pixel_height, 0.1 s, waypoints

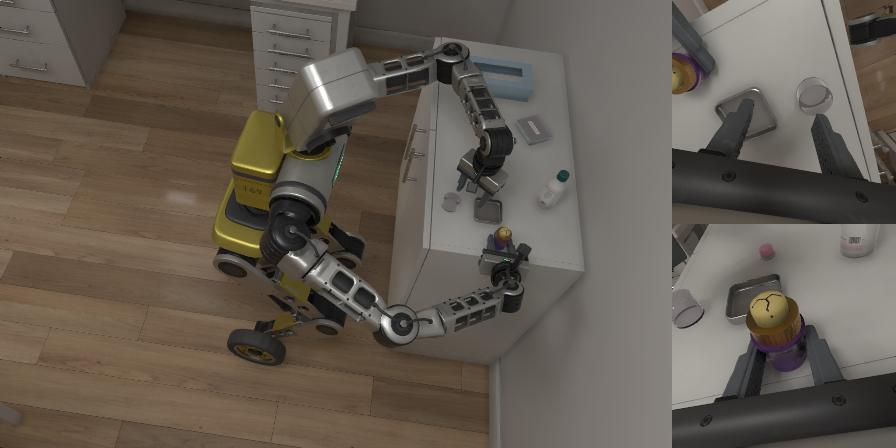R 508 1273 725, 16 39 91, 99 0 -17, 38. L 423 1193 813, 0 100 0, -71 0 70, 58. Base. Camera 1289, 6 86 51, 100 -7 0

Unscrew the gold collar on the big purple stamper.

R499240016500499499463 L476198097500526500500 B500500500
